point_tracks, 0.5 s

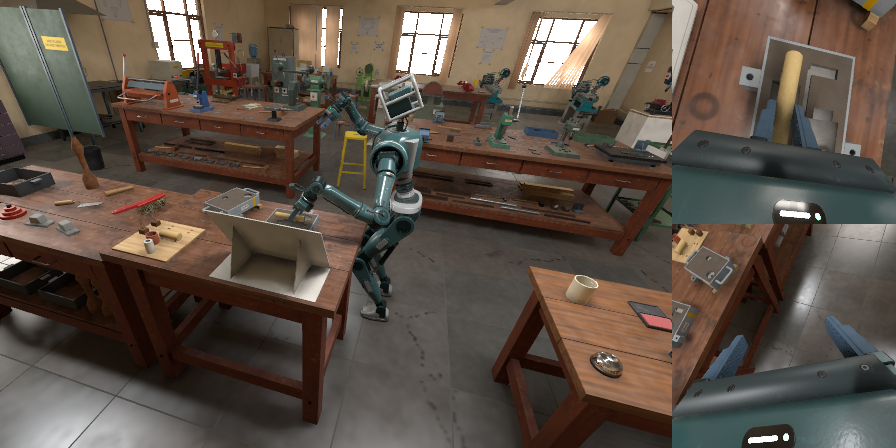R -95 -604 1847, -72 67 18, -27 -51 81, 110. L -200 -36 1388, -60 61 52, 25 -48 84, 23. Base. Camera 788, 6 -85 -52
0: (333.7, 109.0, 1.825)
1: (321.9, 126.3, 1.794)
2: (317.0, 121.0, 1.900)
10: (305.6, 198.0, 1.325)
11: (292.9, 213.0, 1.406)
12: (289.5, 217.3, 1.370)
base: (0.000, 0.000, 0.000)

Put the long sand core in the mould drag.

10: (308.1, 201.3, 1.335)
11: (295.0, 216.4, 1.412)
12: (292.2, 220.2, 1.381)
